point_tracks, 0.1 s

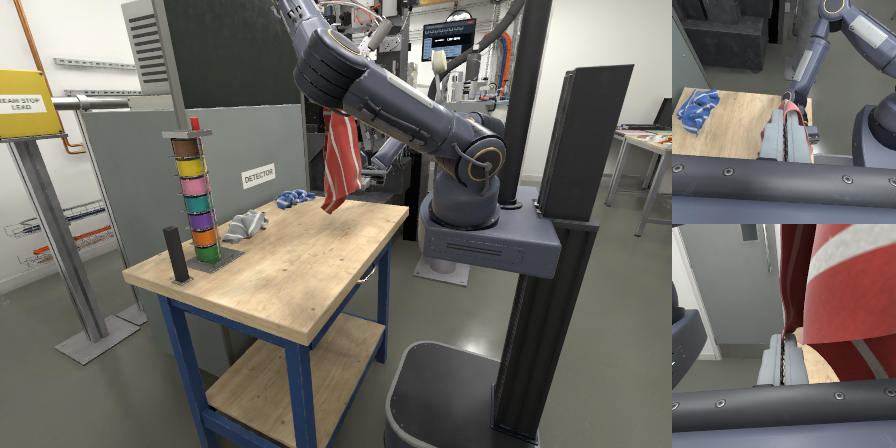R 81 -119 972, -29 39 -87, -96 -8 28, 2. L -12 -432 863, 38 25 89, 90 14 -42, 2. Base. Camera 1247, -3 -93 -37
0: (368.4, 175.3, 1.077)
1: (364.2, 185.4, 0.969)
2: (357.4, 185.1, 0.975)
10: (311.7, 34.4, 0.756)
11: (334.3, 68.1, 0.858)
12: (327.3, 68.7, 0.867)
base: (0.000, 0.000, 0.000)

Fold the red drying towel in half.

0: (371.4, 171.0, 1.089)
1: (366.3, 181.4, 0.984)
2: (360.2, 181.1, 0.990)
10: (311.6, 34.4, 0.755)
11: (333.9, 68.2, 0.859)
12: (327.5, 68.7, 0.867)
